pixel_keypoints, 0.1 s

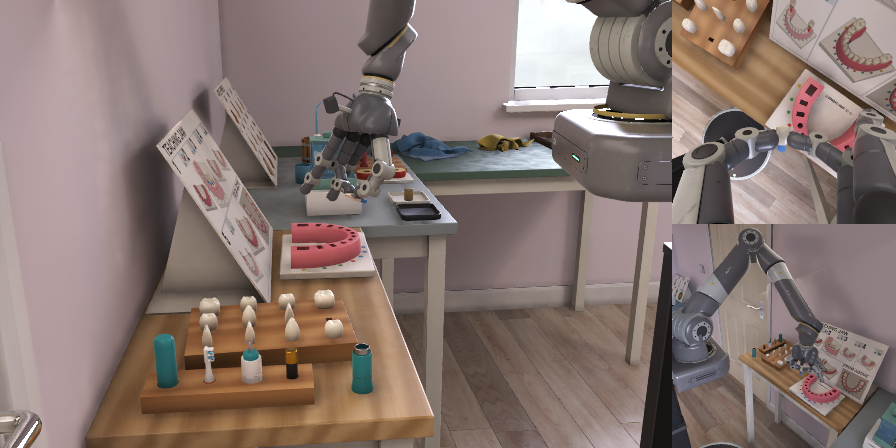R 31 -50 1207, -21 98 2, -59 -14 80, 9, tips 0 -19 158, 30 105 172, 0 14 160, -30 101 173. Base. Camera 435, -2 -96 -28

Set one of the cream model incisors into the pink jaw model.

R539360521520455516512452510t500503499i500506496m500495497r500500500 B500500500
